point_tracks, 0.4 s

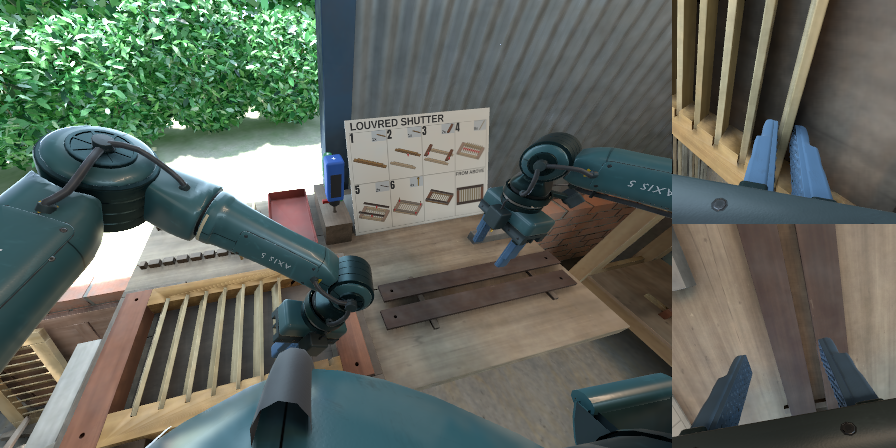R 324 52 514, 0 73 68, 23 66 -72, 60. L -96 226 442, -56 69 47, 80 29 53, 13. Base. Head -9 43. Camera 494, 0 -73 -68
0: (518.7, 202.2, 0.432)
1: (477.3, 234.4, 0.542)
2: (503.2, 262.3, 0.485)
10: (316.8, 314.4, 0.386)
11: (290.0, 348.7, 0.450)
12: (273.5, 348.3, 0.433)
base: (0.000, 0.000, 0.000)
head: (-0.152, 0.751)

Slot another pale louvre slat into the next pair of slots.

0: (518.7, 202.2, 0.432)
1: (477.3, 234.3, 0.542)
2: (503.1, 262.2, 0.485)
10: (321.7, 308.2, 0.379)
11: (295.9, 343.9, 0.446)
12: (275.1, 343.2, 0.425)
